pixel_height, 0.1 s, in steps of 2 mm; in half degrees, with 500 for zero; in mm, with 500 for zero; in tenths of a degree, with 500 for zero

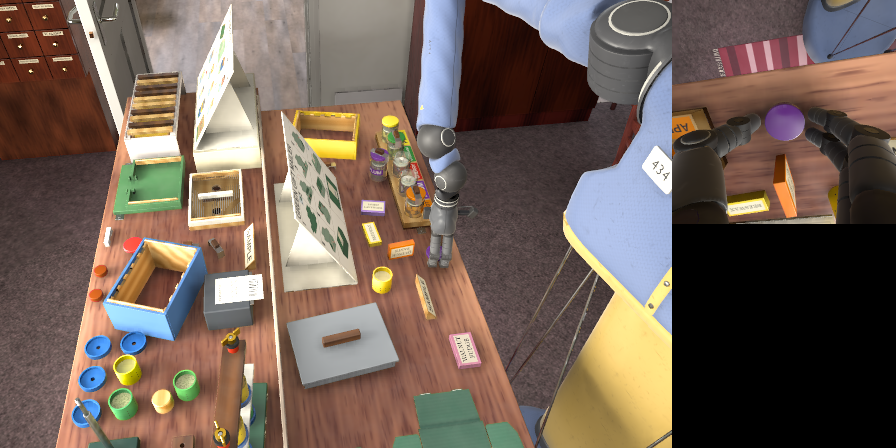R 273 1154 1028, 0 100 1, -6 1 -100, 61, tips 0 -43 176, 15 41 178, -15 41 178. Base. Camera 1956, 0 72 70, 100 0 0

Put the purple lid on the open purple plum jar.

R435249401500500500495t500504500i500496500m500496500 B500500500
